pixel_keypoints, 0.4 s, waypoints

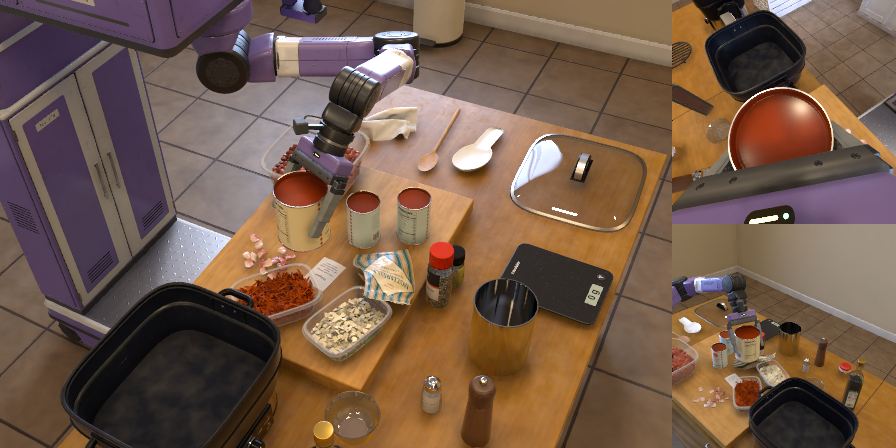R -74 -15 1511, -42 86 30, -65 -51 56, 101. Camera 1329, -4 -72 -69

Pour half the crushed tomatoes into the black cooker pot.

R456447454450556456412511453
